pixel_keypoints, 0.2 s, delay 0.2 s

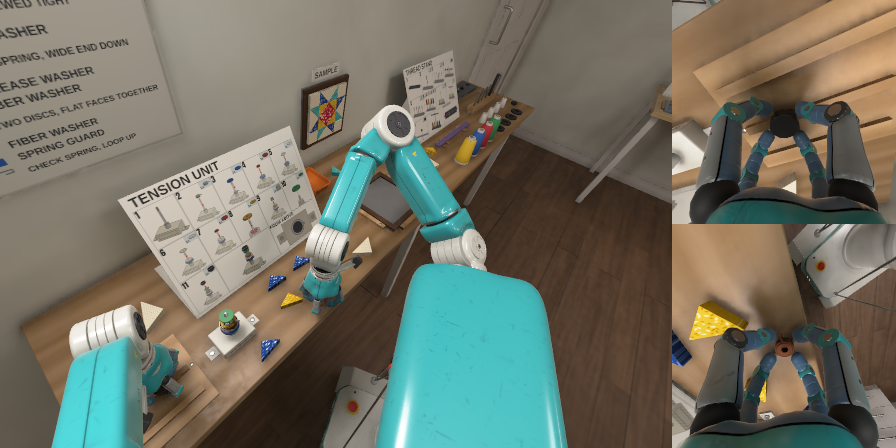R -38 185 734, -10 68 73, -25 69 -68, 29, tips 0 -21 123, 21 0 123, 0 21 123, -22 0 123. L -327 300 563, -10 69 72, -32 66 -68, 37, tips 0 25 123, 25 0 123, 0 -25 123, -25 0 123. Camera 676, 10 -68 -73

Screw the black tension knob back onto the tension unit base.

R487572503485602498482623508t500506500i494500500m500494500r505500500 L301704500316759506333720494t500494500i494500501m500506501r506500500
